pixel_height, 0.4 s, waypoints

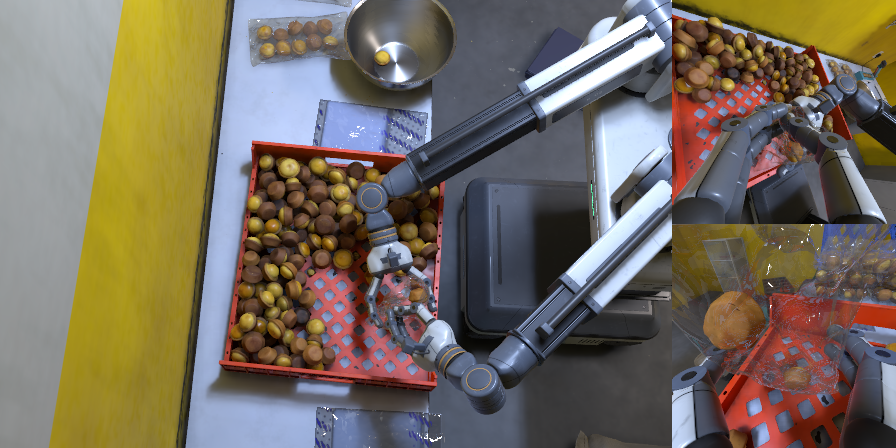R 151 1562 359, 26 32 -91, -96 0 -28, 97, tips 0 -60 146, 12 55 147, -12 54 147. L 128 1445 330, -52 55 65, 39 -52 76, 0, tips 0 3 146, 12 -4 148, -12 -4 148. Camera 1664, 1 94 33, 100 -1 0

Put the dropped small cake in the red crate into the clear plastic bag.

R403313101501500499490t500505500i500495500m500495500 L397313220t500490495i500510495m500510495
